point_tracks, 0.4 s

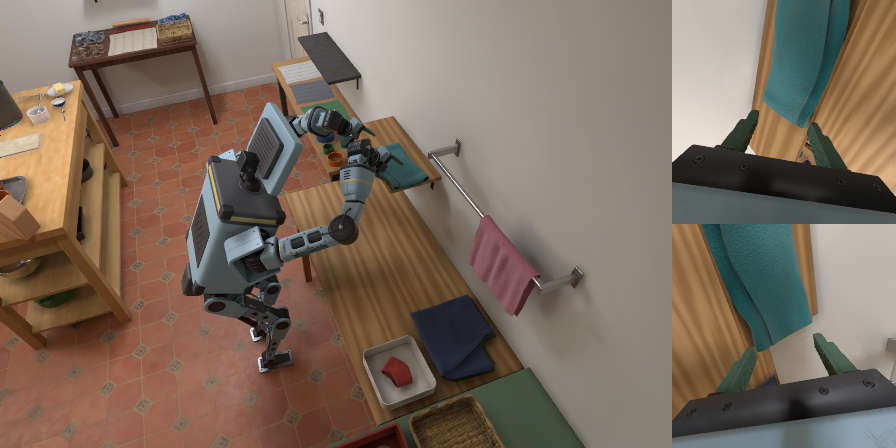R 227 -216 1741, 67 29 68, 65 -68 -35, 79. L 131 -356 1852, 71 25 66, -60 70 38, 68. Base. Camera 2349, -4 -68 -73
0: (373.2, 157.9, 1.659)
1: (382.8, 178.4, 1.759)
2: (399.9, 160.6, 1.724)
10: (346.3, 129.0, 1.773)
11: (359.2, 147.8, 1.869)
12: (372.1, 132.0, 1.835)
base: (0.000, 0.000, 0.000)

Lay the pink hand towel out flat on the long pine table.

0: (370.1, 162.3, 1.641)
1: (387.0, 176.6, 1.735)
2: (399.0, 157.8, 1.688)
10: (343.9, 134.3, 1.769)
11: (362.6, 146.8, 1.859)
12: (370.9, 130.7, 1.816)
